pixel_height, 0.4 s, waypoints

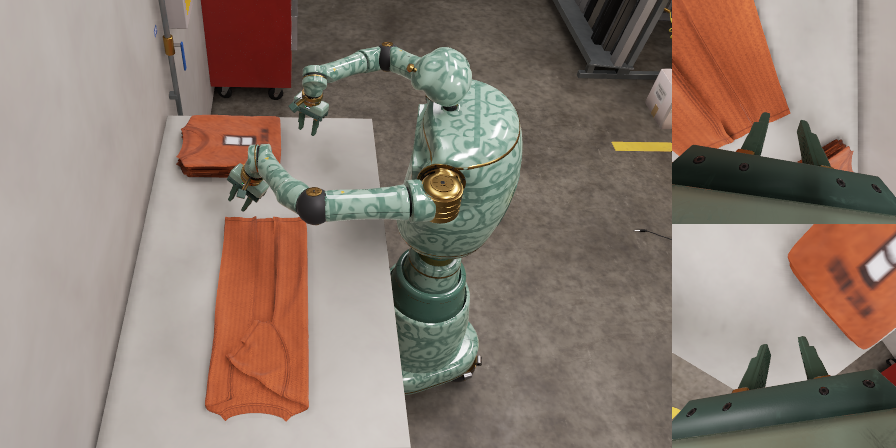R -25 1409 1689, -9 100 1, -87 -8 49, 40. L -224 1412 1337, -36 93 6, -81 -34 48, 40. Base. Camera 1563, 4 75 67, 100 -5 0

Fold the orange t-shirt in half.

R307128155500500500500 L237202151500500500501 B501486494
